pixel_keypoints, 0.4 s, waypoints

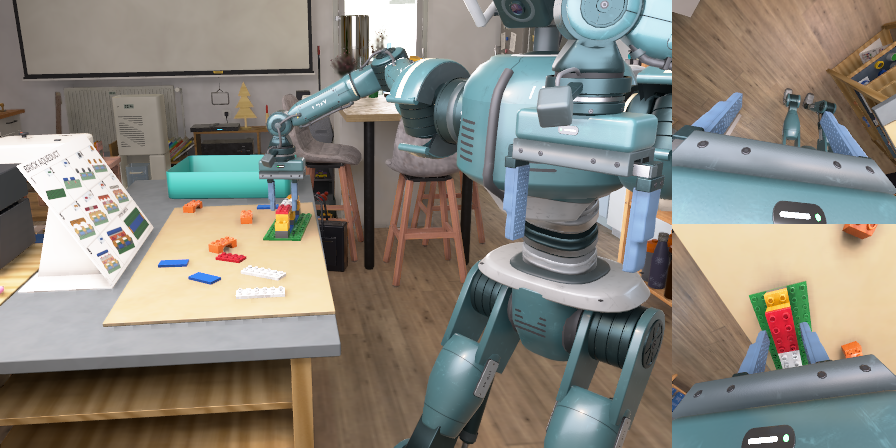R -133 -47 1558, 1 96 29, -100 -1 8, 44. L 221 16 577, 1 96 29, -64 -22 73, 110. Base. Camera 487, -2 -96 -29

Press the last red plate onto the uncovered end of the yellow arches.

R439390481454460484428462478 L745332500 B500500500
